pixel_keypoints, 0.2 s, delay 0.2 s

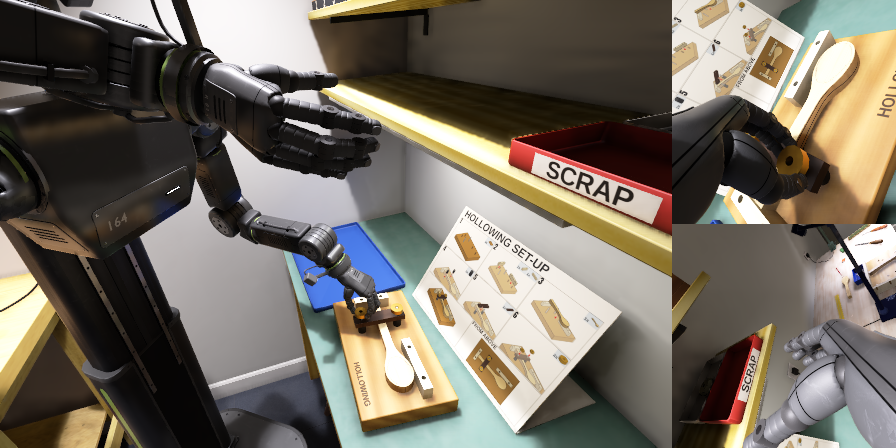R 8 -103 297, 93 -10 35, 32 69 -65, 81, tips 13 -10 103, 18 89 104, 3 90 105, -11 90 102, -24 88 86. L 61 210 827, 9 87 49, -93 -10 34, 22, tips 13 -20 104, 20 -55 106, 5 -54 105, -9 -36 47, -18 -35 42. Base. Camera 703, -8 -87 -49

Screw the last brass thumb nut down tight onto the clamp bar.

R359316500491284500530365499 L521572503519630500530633506t501489498i499506498m500505499r500500500l501501501 B500500500
